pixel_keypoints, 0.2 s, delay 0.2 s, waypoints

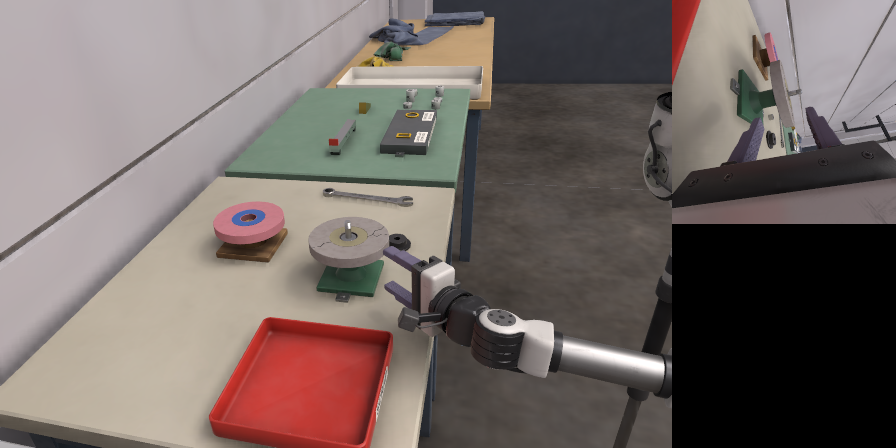R 95 78 894, -56 -35 75, -8 -88 -47, 59. Base. Camera 1467, -7 -87 -50

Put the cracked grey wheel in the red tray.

R589599540543583535540525537 B500500500
